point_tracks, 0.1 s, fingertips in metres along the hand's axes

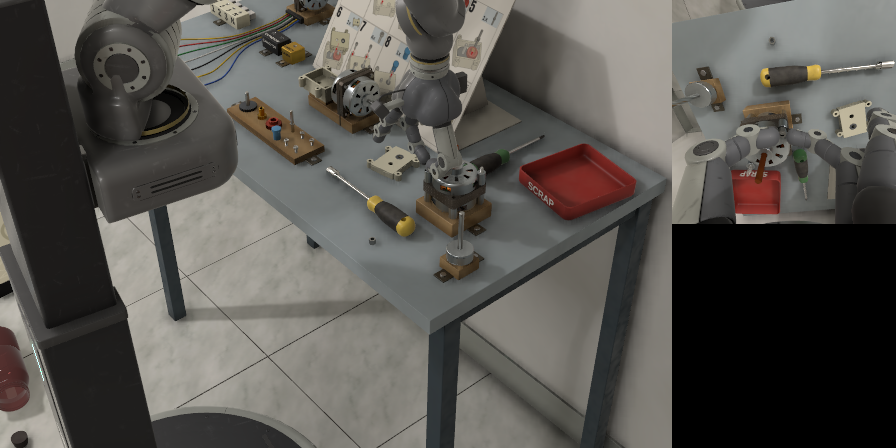R 149 -96 1628, 4 78 62, -45 -54 71, 7, tips 0 -18 158, 30 112 167, 0 13 160, -30 115 165. Camera 1046, -4 -78 -62
0: (428.1, 100.4, 1.553)
1: (431.3, 168.0, 1.618)
2: (422.7, 159.6, 1.638)
3 thumb: (0.000, -0.018, 0.158)
4 index: (0.030, 0.112, 0.167)
5 middle: (0.000, 0.013, 0.160)
6 ring: (-0.030, 0.115, 0.165)

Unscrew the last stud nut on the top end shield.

0: (429.1, 100.3, 1.553)
1: (428.3, 168.9, 1.617)
2: (427.3, 158.7, 1.639)
3 thumb: (0.000, -0.019, 0.158)
6 ring: (-0.030, 0.116, 0.165)
